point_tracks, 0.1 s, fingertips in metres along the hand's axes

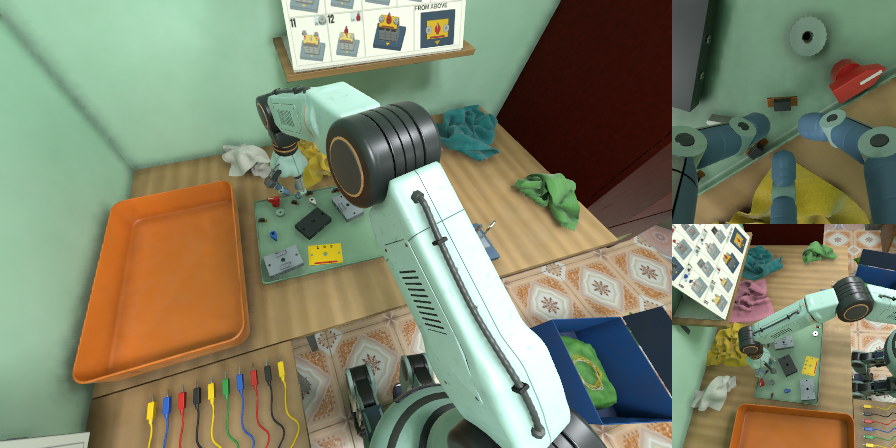R -121 -97 770, 0 57 82, -61 -65 46, 23, tips 0 -20 147, 17 10 146, -17 10 146. Base. Camera 633, 0 -56 -83
0: (286.8, 157.2, 0.672)
1: (297.1, 193.9, 0.760)
2: (289.0, 185.0, 0.780)
3 thumb: (0.000, -0.020, 0.147)
4 index: (0.017, 0.010, 0.146)
5 middle: (-0.017, 0.010, 0.146)
base: (0.000, 0.000, 0.000)

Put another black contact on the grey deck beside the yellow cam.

0: (287.8, 161.4, 0.681)
1: (297.7, 197.1, 0.769)
2: (290.0, 188.0, 0.789)
4 index: (0.016, 0.009, 0.147)
5 middle: (-0.018, 0.009, 0.147)
